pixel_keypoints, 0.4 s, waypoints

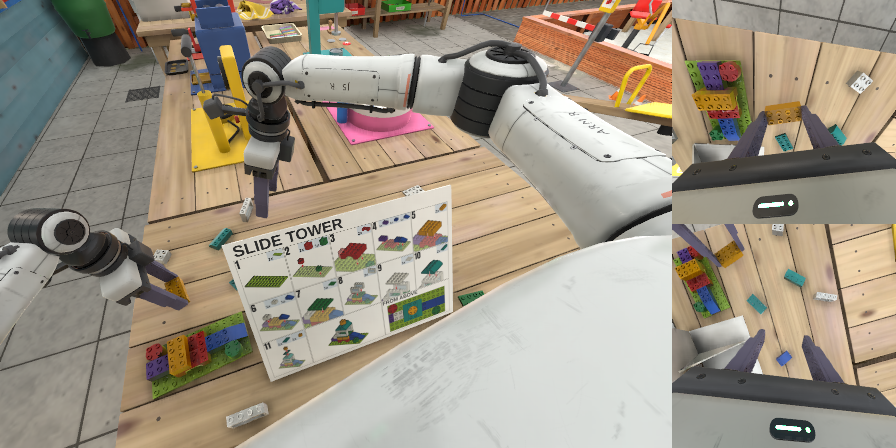R -150 -56 589, -21 61 76, 8 -76 64, 70. L -349 144 587, 15 52 84, -57 -65 50, 63. Base. Head -29 50. Camera 612, 0 -64 -77

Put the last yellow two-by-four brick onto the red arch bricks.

R431394501425483501435440501 L297624352343627377349678370 B500500500
